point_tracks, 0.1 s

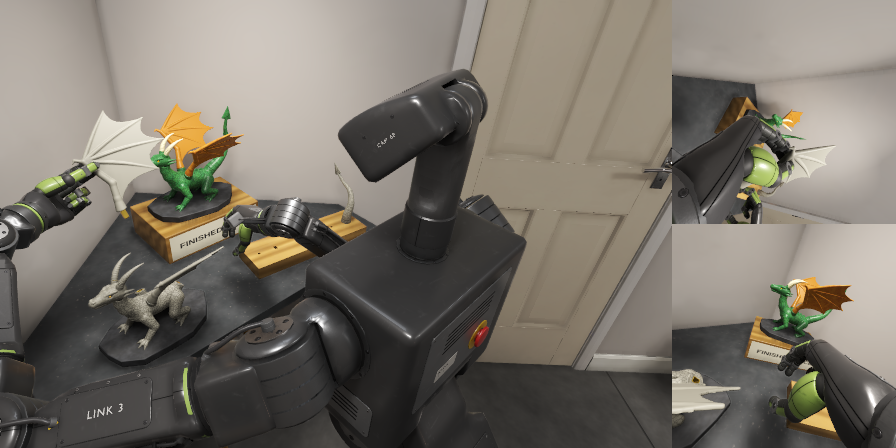R -238 41 1015, -47 67 58, -43 -75 51, 40, tips 15 19 124, 23 74 125, 6 74 125, -10 40 66, -21 39 60. L -451 -103 806, 64 -62 45, 58 0 -81, 3, tips 14 -38 124, 23 -54 125, 6 -56 125, -10 -43 56, -22 -41 51. Base. Camera 771, 8 -83 -55
0: (250.7, 205.0, 0.945)
1: (235.9, 250.8, 0.999)
2: (228.1, 231.0, 1.030)
3: (0.015, 0.019, 0.124)
4: (0.023, 0.074, 0.125)
5: (0.006, 0.074, 0.125)
6: (-0.010, 0.040, 0.066)
7: (-0.021, 0.039, 0.060)
10: (27.3, 206.4, 0.752)
11: (90.6, 166.3, 0.797)
12: (89.0, 167.5, 0.815)
13: (0.014, -0.038, 0.124)
14: (0.023, -0.054, 0.125)
15: (0.006, -0.056, 0.125)
16: (-0.010, -0.043, 0.056)
17: (-0.022, -0.041, 0.051)
base: (0.000, 0.000, 0.000)

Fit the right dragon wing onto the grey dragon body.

0: (233.6, 200.4, 0.970)
1: (220.7, 248.2, 1.014)
2: (213.1, 230.3, 1.048)
4: (0.023, 0.075, 0.125)
6: (-0.010, 0.040, 0.067)
7: (-0.021, 0.039, 0.059)
10: (34.7, 219.8, 0.780)
11: (94.8, 180.9, 0.835)
12: (92.7, 182.3, 0.851)
13: (0.015, -0.052, 0.119)
14: (0.021, -0.046, 0.122)
15: (0.006, -0.047, 0.121)
16: (-0.011, -0.042, 0.056)
17: (-0.021, -0.041, 0.051)
